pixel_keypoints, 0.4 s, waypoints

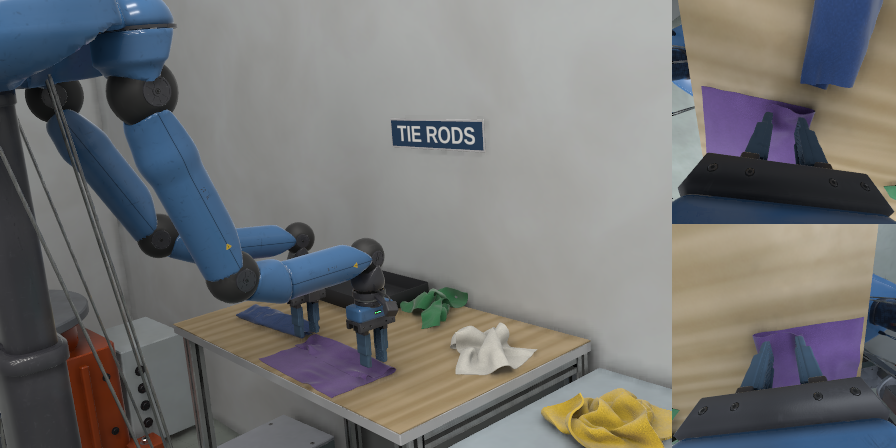R 80 284 1656, 8 98 20, -79 19 -58, 32. L -70 251 1868, 8 98 20, 79 -18 58, 32. Base. Camera 1544, -9 -97 -22

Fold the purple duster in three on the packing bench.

R546613512558690511539699511 L478580511489648511471655511 B500500500
